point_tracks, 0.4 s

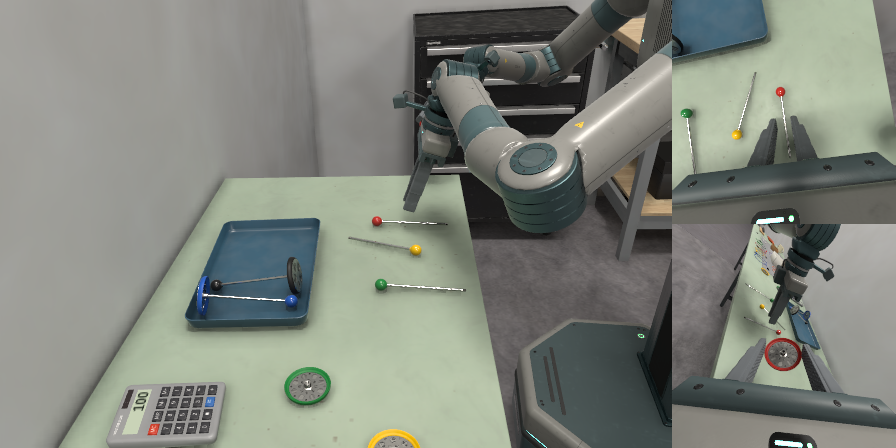R 227 -224 1236, -53 72 -45, -80 -60 -2, 66. L 154 -48 1115, -24 81 53, 11 -53 84, 26. Camera 609, -7 -85 -52
0: (456.3, 93.5, 1.290)
1: (449.0, 136.7, 1.237)
2: (419.1, 114.0, 1.235)
10: (428.7, 148.7, 1.051)
11: (409.3, 194.7, 1.134)
12: (409.5, 205.5, 1.096)

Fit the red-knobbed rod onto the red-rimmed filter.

0: (456.4, 93.4, 1.290)
1: (447.3, 135.3, 1.237)
2: (420.8, 115.3, 1.235)
10: (426.8, 163.0, 1.068)
11: (407.8, 207.3, 1.151)
12: (408.1, 218.4, 1.113)
